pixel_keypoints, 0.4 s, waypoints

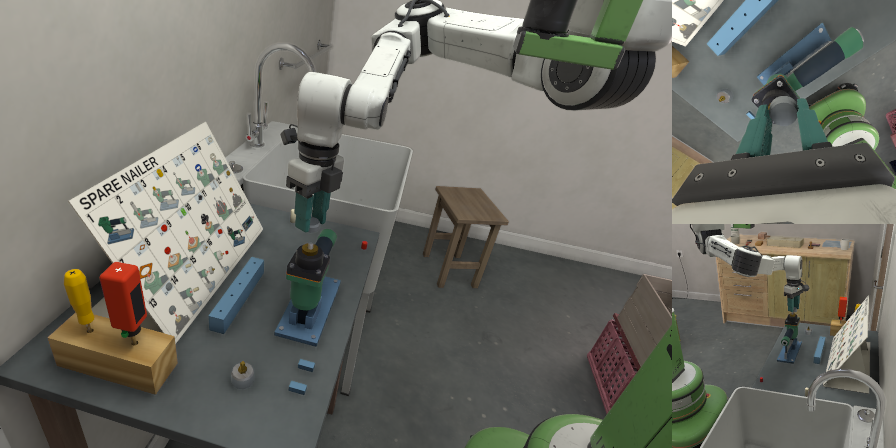R -46 -8 794, -12 85 52, 64 -34 69, 34. Base. Camera 657, 11 -85 -52

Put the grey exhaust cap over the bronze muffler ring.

R481422482467518488483505480 B500500500
